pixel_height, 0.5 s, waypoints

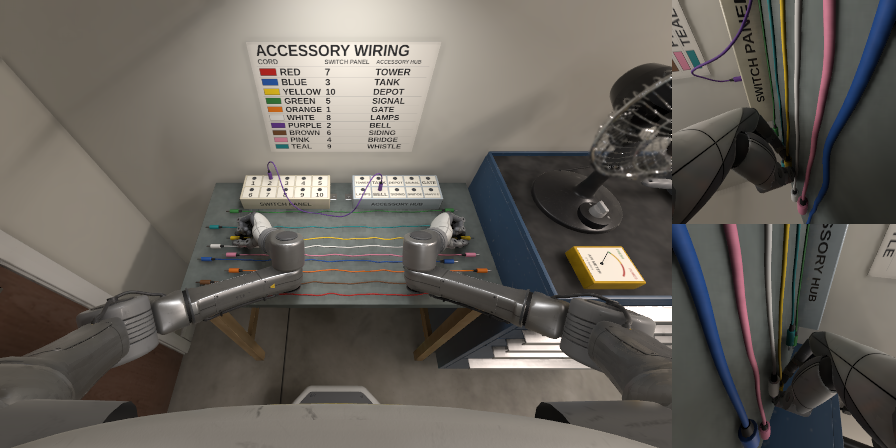R 363 693 448, 87 50 0, 0 0 100, 5, tips 16 35 134, 17 66 136, 7 47 80, -11 43 71. L -281 693 447, -87 50 0, 0 0 -100, 5, tips 16 -35 134, 17 -66 136, 7 -47 80, -11 -43 71. Base. Head 0 54. Camera 704, 0 81 58, 100 0 0

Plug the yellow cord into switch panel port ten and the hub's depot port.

R461237009500500500495t501507499i501491500m500500499r500500500 L237237010500500500495t501495500i501509500m500500500r500500499 B500500500 E501500
